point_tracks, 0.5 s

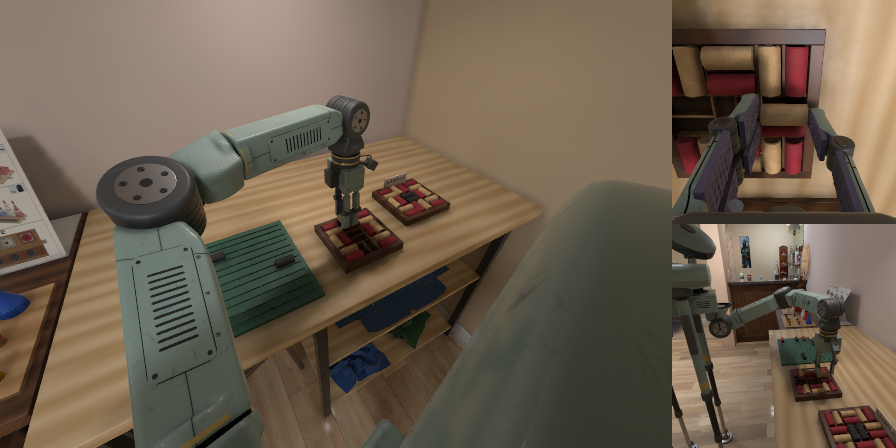R 21 -25 670, 0 76 65, -49 -56 67, 43. Base. Camera 473, 0 -76 -65
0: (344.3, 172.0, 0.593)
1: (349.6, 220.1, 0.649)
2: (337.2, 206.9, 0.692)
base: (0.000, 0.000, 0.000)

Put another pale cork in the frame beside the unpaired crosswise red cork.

0: (344.3, 175.9, 0.598)
1: (351.1, 224.9, 0.650)
2: (335.9, 208.4, 0.702)
